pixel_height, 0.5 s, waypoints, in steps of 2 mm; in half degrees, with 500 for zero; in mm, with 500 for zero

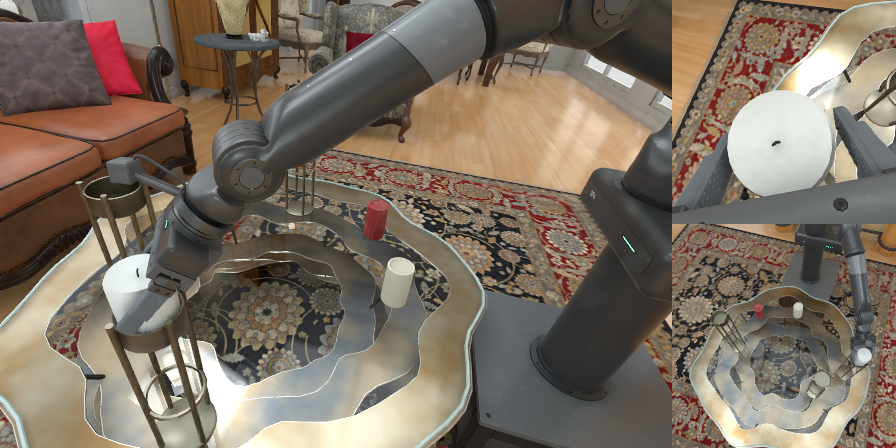R -221 336 309, -62 76 -18, -28 0 96, 88. Camera 1109, 5 57 82, 100 -8 0

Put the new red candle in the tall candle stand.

R145285390500501500504
